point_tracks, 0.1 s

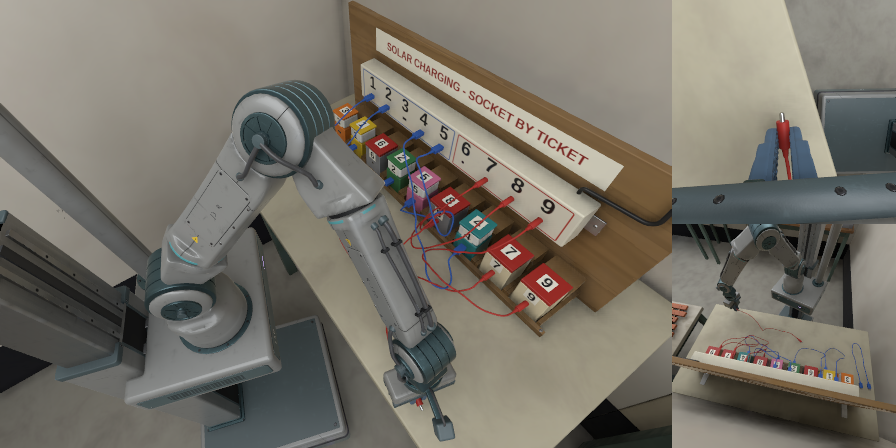R 152 323 658, 13 65 75, -94 32 -11, 11. Base. Camera 784, -10 -59 -80
0: (418.6, 372.8, 0.568)
1: (423.2, 390.8, 0.660)
2: (408.0, 397.0, 0.656)
base: (0.000, 0.000, 0.000)

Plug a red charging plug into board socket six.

0: (416.9, 358.9, 0.565)
1: (419.2, 379.3, 0.657)
2: (410.0, 384.2, 0.653)
